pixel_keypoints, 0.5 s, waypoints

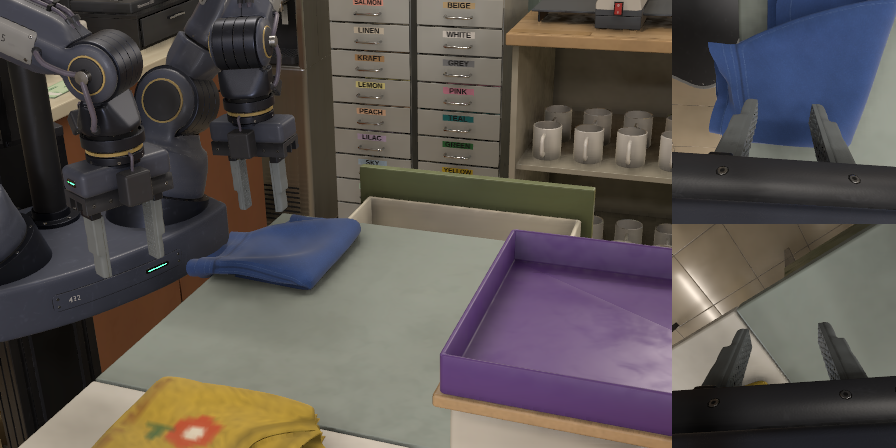R -238 37 1119, 4 92 40, 74 -30 60, 59. L -103 -33 1363, 10 92 38, 92 6 -39, 46. Base. Camera 760, -4 -92 -40

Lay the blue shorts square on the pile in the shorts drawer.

R281400500 L491371484510499491467485488 B500500500
